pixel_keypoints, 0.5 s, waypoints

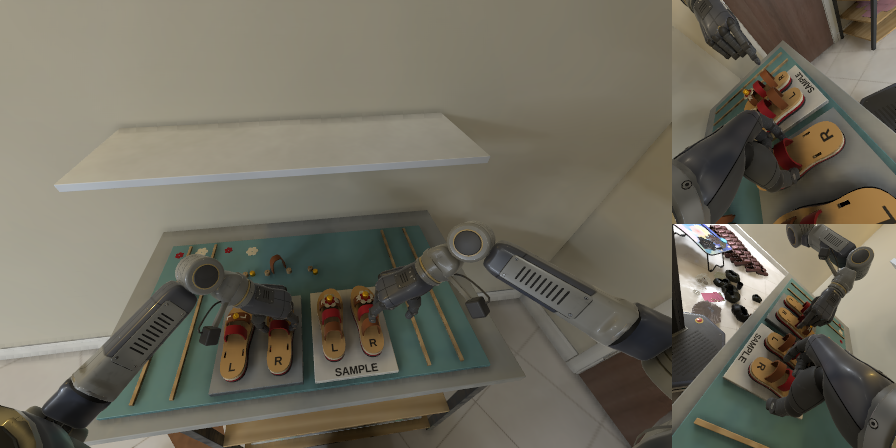R 119 199 564, 0 73 68, -99 8 -8, 43, tips 15 7 125, 15 87 125, 7 43 74, -10 40 66, -22 39 59. L -133 242 613, -1 73 68, -99 8 -9, 29, tips 15 -16 124, 17 -75 125, 6 -45 63, -10 -43 56, -22 -41 51. Base. Camera 668, 0 -73 -68

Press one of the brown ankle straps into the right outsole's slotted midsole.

R563589496567633497542638498t500499500m500500500r500500500l500500500 L434609496430653495455648496t500506500i498493500m500500507r500501505l500501503 B500500500
